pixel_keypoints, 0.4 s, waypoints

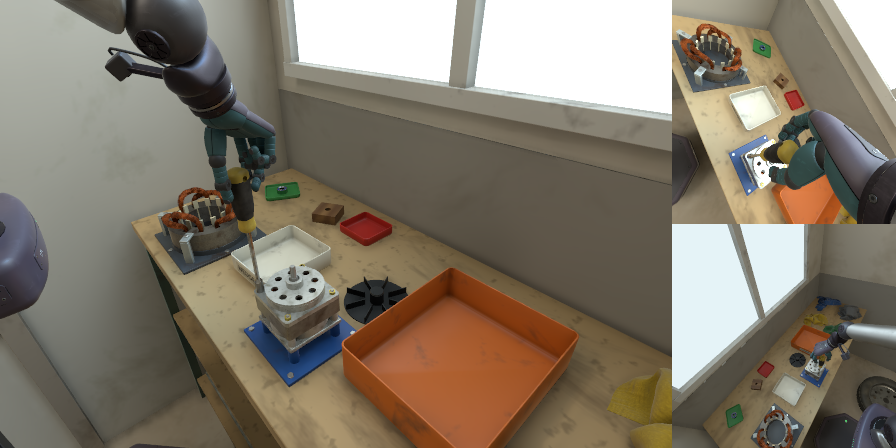R -143 -54 560, 1 92 39, 32 -37 87, 45, tips 15 17 125, 23 76 125, 6 77 125, -10 40 66, -21 39 60. Base. Camera 1360, -5 -86 -51

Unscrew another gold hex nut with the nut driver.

R405319493383445528423443473t500500500i500500500m500500500r500500500l500500500 B500499500
